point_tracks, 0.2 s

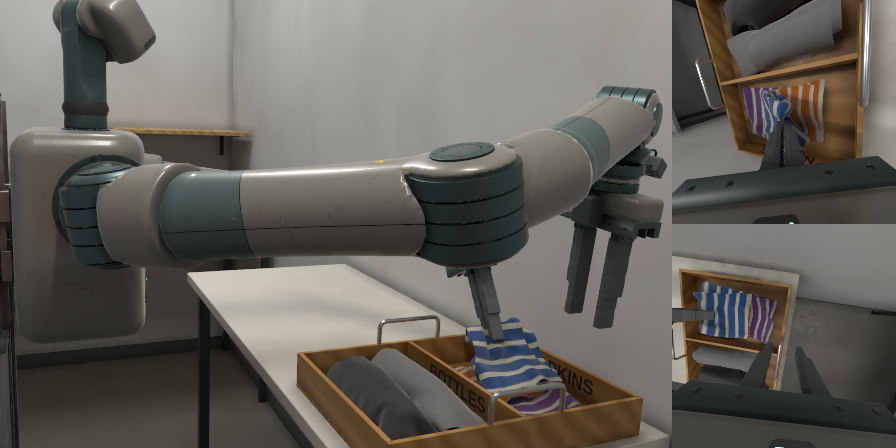R 338 116 860, -8 97 24, 39 25 -89, 42. L 268 187 1092, 16 94 -30, -37 34 87, 3. Base. Camera 445, 4 -99 -16
0: (603.6, 223.2, 0.831)
1: (571.2, 301.9, 0.887)
2: (605.4, 318.9, 0.833)
10: (476.4, 265.4, 1.128)
11: (488.7, 334.6, 1.102)
12: (496.6, 332.0, 1.082)
base: (0.000, 0.000, 0.000)

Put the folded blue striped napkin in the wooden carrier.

0: (603.6, 223.2, 0.832)
1: (571.2, 302.0, 0.887)
2: (605.4, 318.9, 0.833)
10: (474.4, 267.7, 1.134)
11: (487.1, 336.2, 1.106)
12: (493.7, 333.9, 1.089)
